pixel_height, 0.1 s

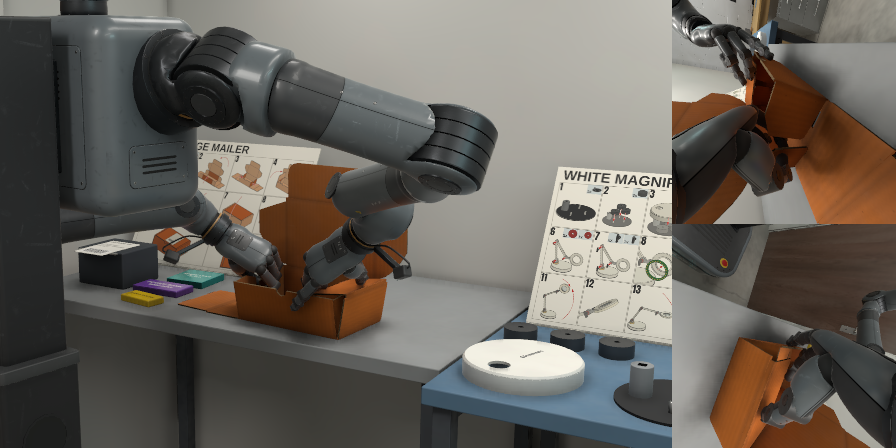R 0 413 1586, 8 57 82, -95 29 -11, 74, tips 19 2 123, 31 121 116, 6 64 126, -13 40 67. L -122 458 1739, 37 78 50, -81 1 59, 0, tips 17 -38 107, 24 -52 109, 6 -45 63, -14 -43 57. Base. Camera 494, 0 19 98, 100 -1 0

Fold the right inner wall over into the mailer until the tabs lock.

R333285082494507499499t500499500i500499501m500501500r500500500 L268288035500500500500t507482489i499514489m500500501r500500500 B500500500
